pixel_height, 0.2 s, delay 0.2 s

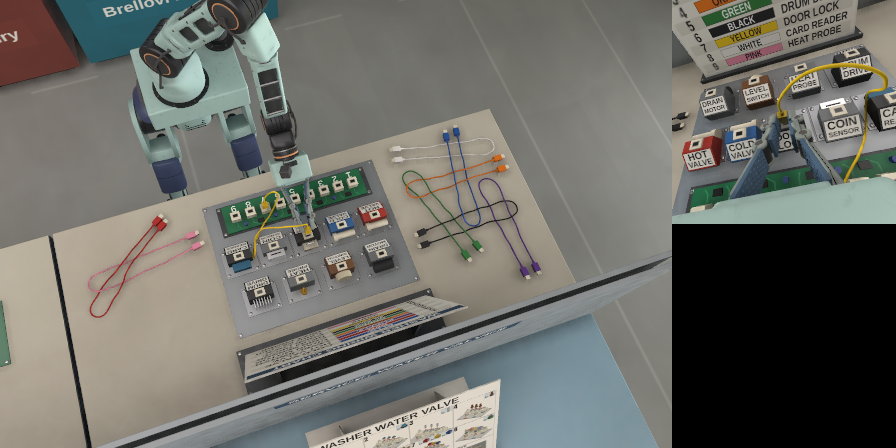R -30 1469 583, 26 65 -72, -94 1 -34, 15. Base. Camera 1550, 3 93 37, 100 -3 0

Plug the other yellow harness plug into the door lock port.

R304223077500500500485 B500500500
